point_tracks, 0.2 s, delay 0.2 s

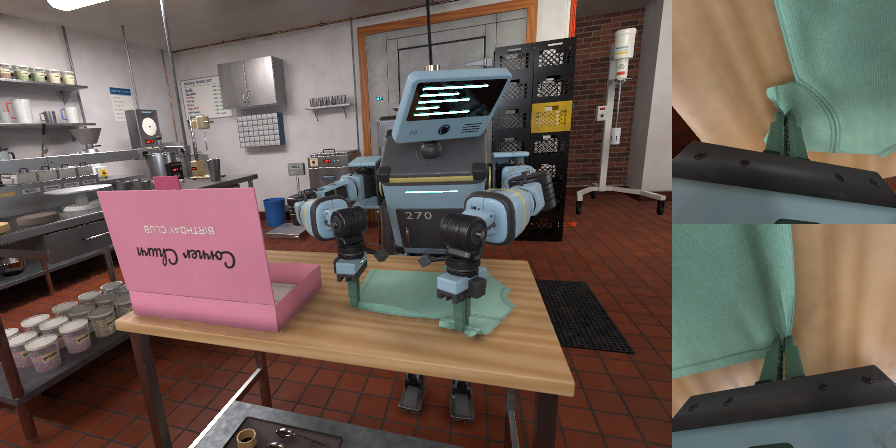R 49 197 958, 8 97 23, -34 25 -91, 6. L 272 216 808, 7 97 24, 78 -20 59, 4. Base. Camera 436, -7 -97 -24
0: (350.7, 255.2, 0.930)
1: (355.5, 297.6, 0.970)
2: (352.6, 301.9, 0.946)
10: (461.4, 270.8, 0.779)
11: (464.1, 321.0, 0.815)
12: (457.6, 324.9, 0.801)
base: (0.000, 0.000, 0.000)

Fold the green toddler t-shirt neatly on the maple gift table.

0: (350.8, 255.3, 0.933)
1: (355.2, 298.0, 0.969)
2: (352.9, 301.5, 0.951)
10: (461.8, 270.2, 0.780)
11: (464.1, 320.6, 0.815)
12: (458.4, 324.1, 0.802)
